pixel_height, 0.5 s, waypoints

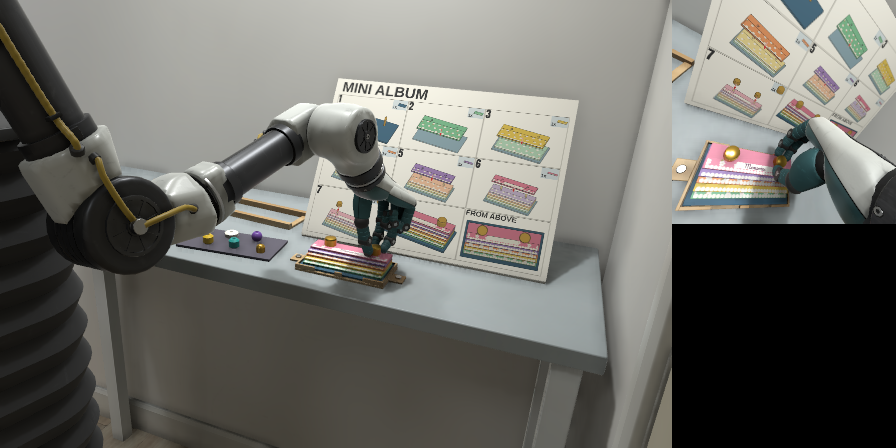R 76 347 812, -1 100 1, 67 0 74, 12, tips 15 33 124, 24 59 125, 6 60 125, -10 41 58, -22 40 53. Base. Camera 390, 2 36 93, 100 -4 0

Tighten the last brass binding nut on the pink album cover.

R374244042499608500488t500509497i499495498m500494497r500502498l500501498 B500500500
